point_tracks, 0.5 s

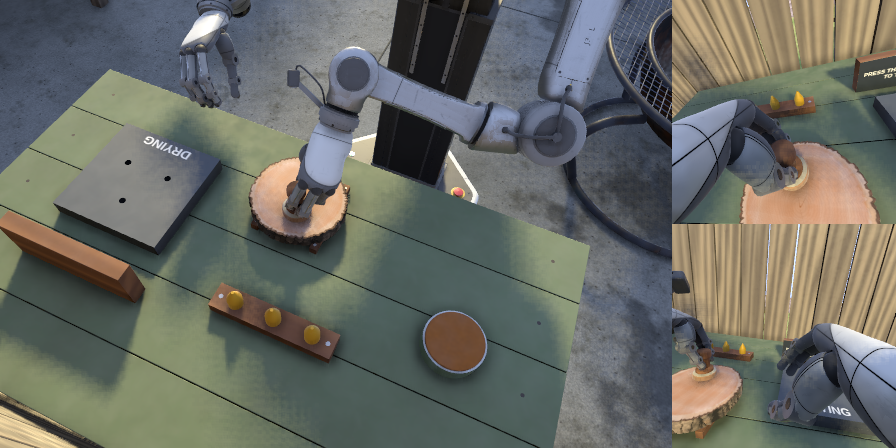R -206 -239 907, 26 90 36, -50 44 -75, 45, tips 14 20 134, 25 81 136, 6 82 136, -11 82 131. L -68 -47 858, -36 48 80, 7 -84 53, 17, tips 16 -33 134, 26 -64 135, 7 -66 135, -11 -47 60. Base. Camera 791, 4 -53 -85
0: (200.3, 25.4, 0.864)
1: (234.9, 89.1, 0.931)
2: (211.2, 97.6, 0.883)
3: (0.014, 0.020, 0.134)
4: (0.025, 0.081, 0.136)
5: (0.006, 0.082, 0.136)
6: (-0.011, 0.082, 0.131)
10: (319.0, 155.9, 0.762)
11: (297.0, 187.8, 0.868)
12: (294.7, 204.9, 0.848)
13: (0.016, -0.033, 0.134)
14: (0.026, -0.064, 0.135)
15: (0.007, -0.066, 0.135)
16: (-0.011, -0.047, 0.060)
base: (0.000, 0.000, 0.000)

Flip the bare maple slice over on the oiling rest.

0: (263.5, 54.0, 0.921)
1: (267.5, 118.6, 0.983)
2: (253.6, 119.7, 0.922)
3: (0.013, 0.020, 0.134)
6: (-0.011, 0.083, 0.131)
10: (319.1, 156.6, 0.764)
11: (296.7, 191.8, 0.866)
12: (295.3, 201.9, 0.854)
13: (0.011, -0.047, 0.130)
14: (0.025, -0.059, 0.133)
15: (0.007, -0.061, 0.134)
